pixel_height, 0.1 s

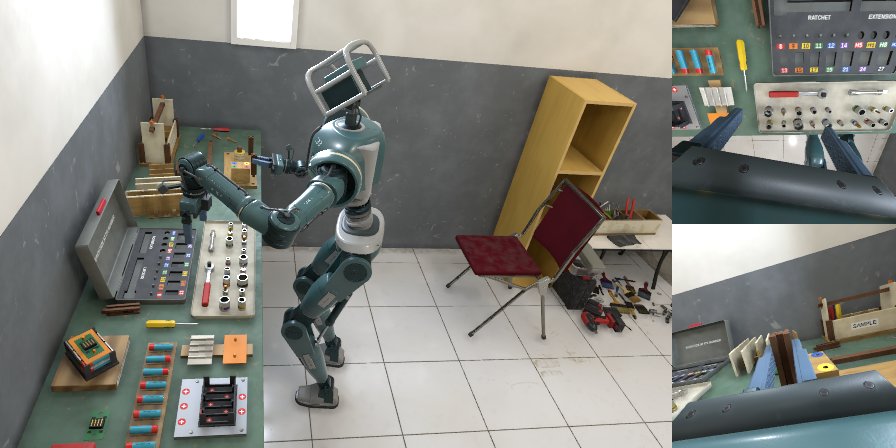R -237 1007 1937, -96 -20 -17, -17 0 98, 23. L -313 869 1205, 0 100 1, 12 -1 99, 110. Base. Camera 1143, 6 56 83, 99 -11 0

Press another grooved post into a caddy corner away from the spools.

R253163113500500500477 L195227273 B500500500
